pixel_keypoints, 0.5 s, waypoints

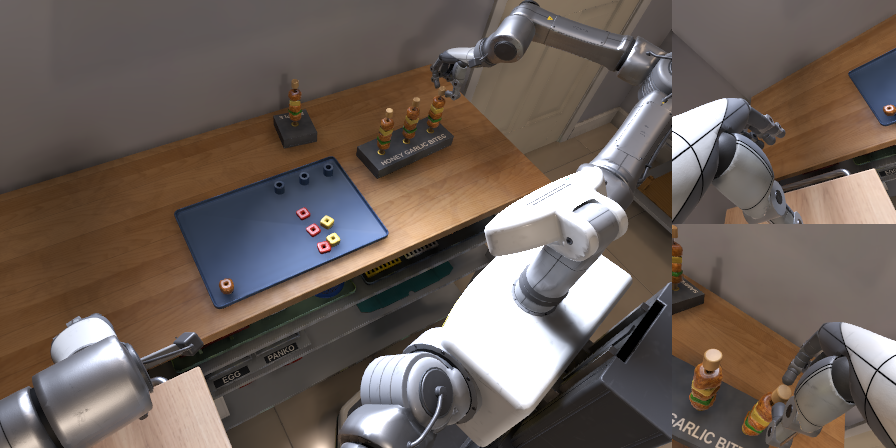R 273 -342 1262, -18 63 75, -53 -71 47, 13, tips 16 31 122, 18 72 124, 7 48 73, -11 45 65. L -280 190 637, -6 59 80, 69 61 -39, 104, tips 9 10 133, 25 -112 135, 6 -113 135, -11 -113 131. Camera 967, 6 -59 -80

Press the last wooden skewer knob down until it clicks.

R624226485611297485601283488t500500500i500500500m500500506r500499505 L254659500
